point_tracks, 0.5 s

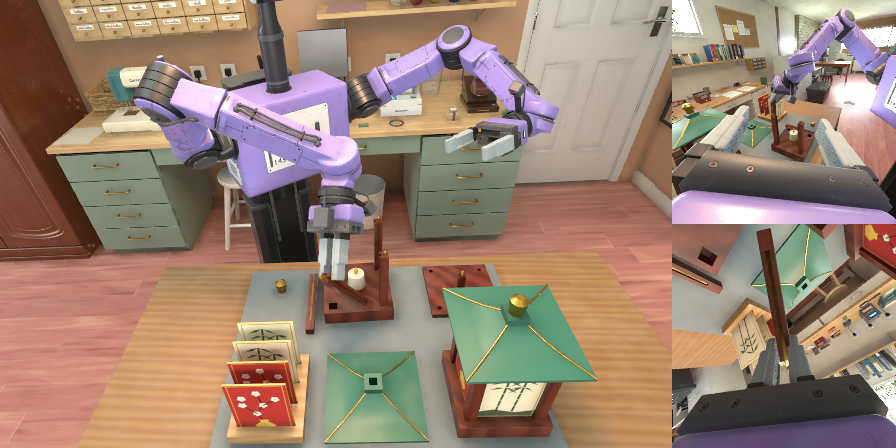R -7 89 749, -6 99 -10, 80 -1 -59, 17. L 275 -157 855, -85 41 -34, -48 -29 83, 94. Base. Camera 733, -7 -79 -61
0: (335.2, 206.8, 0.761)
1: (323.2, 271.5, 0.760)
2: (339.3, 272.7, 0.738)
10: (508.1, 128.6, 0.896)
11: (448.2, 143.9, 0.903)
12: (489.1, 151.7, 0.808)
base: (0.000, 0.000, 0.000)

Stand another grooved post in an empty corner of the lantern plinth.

0: (329.8, 195.1, 0.822)
1: (322.4, 252.7, 0.781)
2: (332.6, 252.1, 0.776)
10: (508.1, 128.5, 0.896)
11: (448.2, 143.8, 0.903)
12: (489.1, 151.6, 0.808)
